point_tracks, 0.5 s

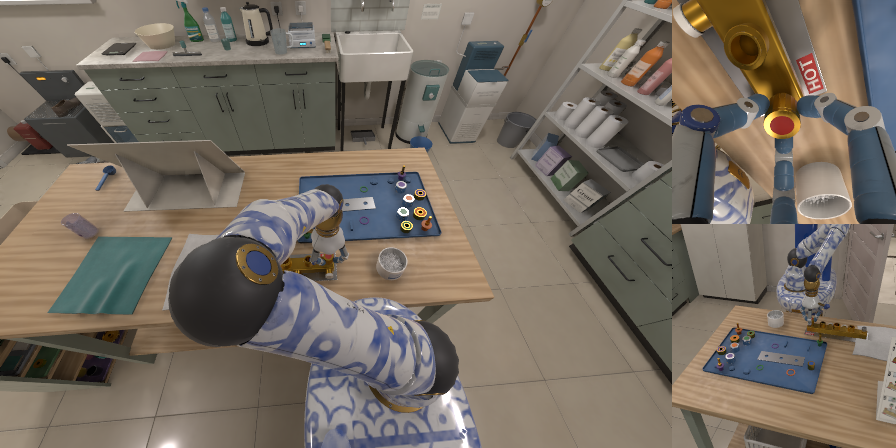R -21 99 724, 0 59 81, 78 -51 37, 28, tips 0 -23 147, 18 11 146, -18 10 146. Base. Head -4 54. Camera 1587, 0 -59 -81
0: (326.8, 234.0, 0.627)
1: (321.6, 260.6, 0.716)
2: (334.2, 251.6, 0.733)
3: (0.000, -0.023, 0.147)
4: (0.018, 0.011, 0.146)
5: (-0.018, 0.010, 0.146)
base: (0.000, 0.000, 0.000)
head: (-0.070, 0.943)

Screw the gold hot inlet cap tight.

0: (327.2, 234.2, 0.628)
1: (323.8, 253.9, 0.729)
2: (332.8, 258.0, 0.721)
3: (0.000, -0.009, 0.141)
4: (0.005, 0.002, 0.139)
5: (-0.002, 0.002, 0.138)
